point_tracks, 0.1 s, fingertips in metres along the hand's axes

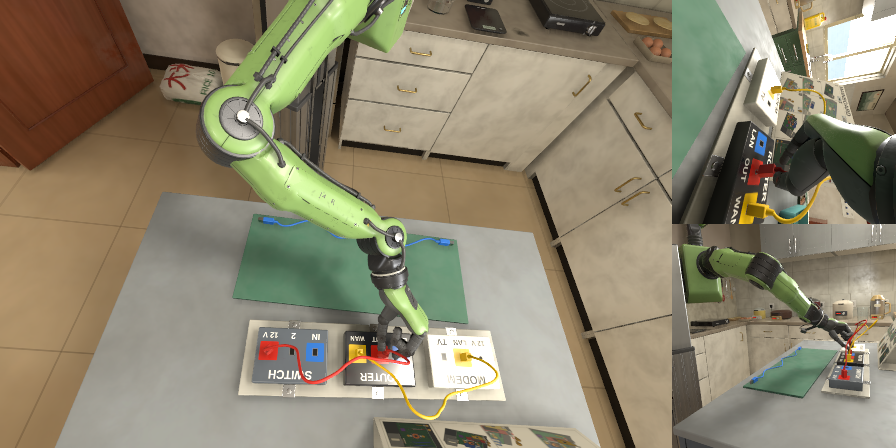R 102 236 576, -37 88 29, 88 43 -20, 5, tips 15 33 124, 15 62 125, 7 44 71, -10 41 64. Base. Camera 1538, 12 -50 -86
0: (417.2, 296.3, 0.541)
1: (382.8, 344.6, 0.578)
2: (394.7, 351.3, 0.573)
3 thumb: (0.015, 0.033, 0.124)
4 index: (0.015, 0.062, 0.125)
5 middle: (0.007, 0.044, 0.071)
6 ring: (-0.010, 0.041, 0.064)
base: (0.000, 0.000, 0.000)

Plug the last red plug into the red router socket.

0: (417.1, 296.3, 0.541)
1: (383.0, 344.8, 0.578)
2: (394.3, 351.1, 0.574)
3 thumb: (0.015, 0.035, 0.125)
4 index: (0.015, 0.060, 0.126)
5 middle: (0.007, 0.044, 0.074)
6 ring: (-0.010, 0.040, 0.066)
